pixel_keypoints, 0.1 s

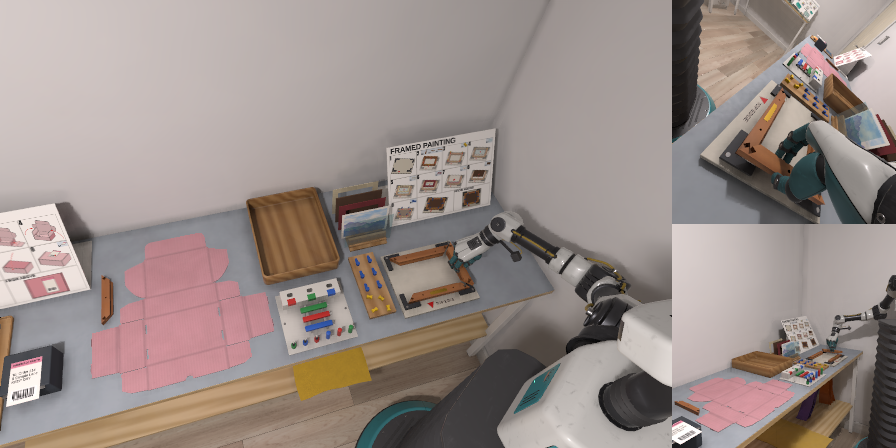R 422 143 1444, -6 57 82, -96 20 -21, 19, tips 15 29 124, 24 62 125, 6 63 125, -10 42 56, -22 42 51. Base. Camera 1292, 6 -57 -82

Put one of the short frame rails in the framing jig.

R633536504625562504619564506t502519495i498489497m499491496r500500500l500500500 B500500500
